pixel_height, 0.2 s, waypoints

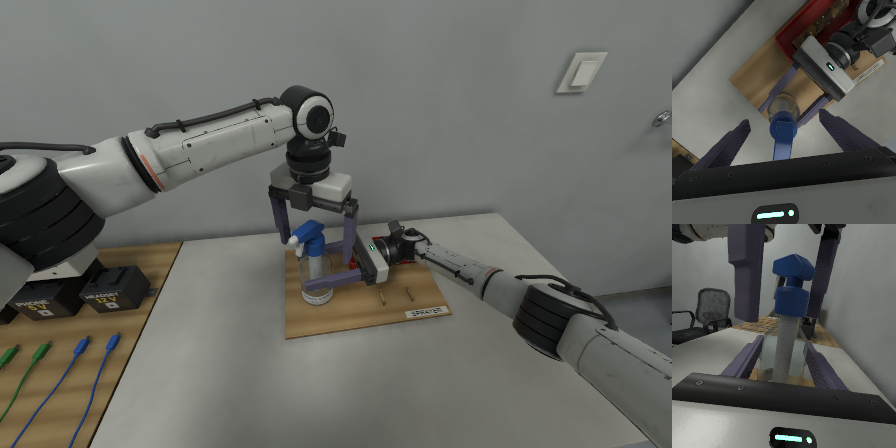R -64 432 357, -96 0 -29, -29 0 96, 74. L -42 366 365, 0 100 0, 92 0 -39, 128. Base. Head -7 40. Camera 537, 0 64 76, 100 0 0

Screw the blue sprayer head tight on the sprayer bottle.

R305269106500500500490 L314245171500450500500 B500500500 E501500
